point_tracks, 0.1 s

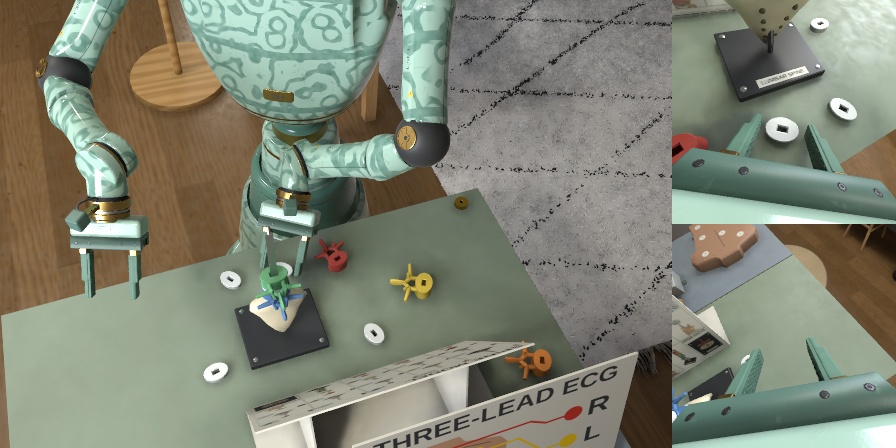R -360 106 1177, -3 97 22, -100 -3 2, 61. L -109 82 1445, -18 97 18, -96 -22 19, 60. Base. Camera 1218, 0 -60 -80
0: (108.4, 216.2, 1.150)
1: (136.3, 289.9, 1.176)
2: (86.6, 288.1, 1.178)
10: (290.6, 205.7, 1.424)
11: (261.0, 260.0, 1.453)
12: (299.4, 269.2, 1.438)
base: (0.000, 0.000, 0.000)

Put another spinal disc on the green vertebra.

0: (108.6, 216.1, 1.151)
1: (136.4, 289.9, 1.176)
2: (86.7, 288.1, 1.178)
10: (291.0, 205.8, 1.425)
11: (261.3, 260.0, 1.454)
12: (299.7, 269.3, 1.439)
